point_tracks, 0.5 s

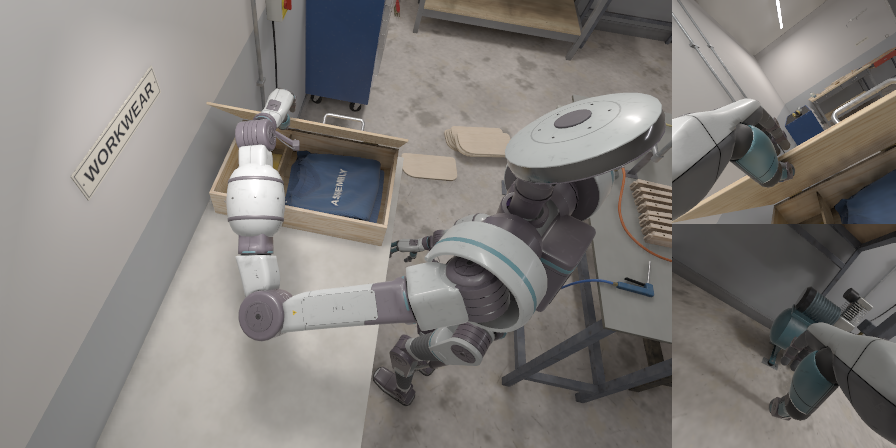R 305 160 2025, -25 49 83, -93 -36 -7, 64, tips 21 16 153, 30 100 155, 5 101 155. L -147 -334 1271, 6 -1 100, -19 98 2, 24, tips 21 -35 154, 30 -80 155, 6 -79 155. Base. Camera 2146, 6 -54 -84
0: (407.5, 244.8, 1.925)
1: (405.5, 258.7, 2.029)
2: (389.7, 252.7, 2.022)
3: (0.021, 0.016, 0.153)
4: (0.030, 0.100, 0.155)
5: (0.005, 0.101, 0.155)
10: (279.4, 103.0, 1.151)
11: (285.6, 121.1, 1.271)
12: (288.3, 106.7, 1.270)
13: (0.021, -0.035, 0.154)
14: (0.030, -0.080, 0.155)
15: (0.006, -0.079, 0.155)
base: (0.000, 0.000, 0.000)

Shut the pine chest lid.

10: (275.4, 129.4, 1.164)
11: (282.7, 141.6, 1.285)
12: (284.9, 128.5, 1.281)
13: (0.022, -0.038, 0.153)
14: (0.030, -0.080, 0.154)
15: (0.006, -0.079, 0.154)
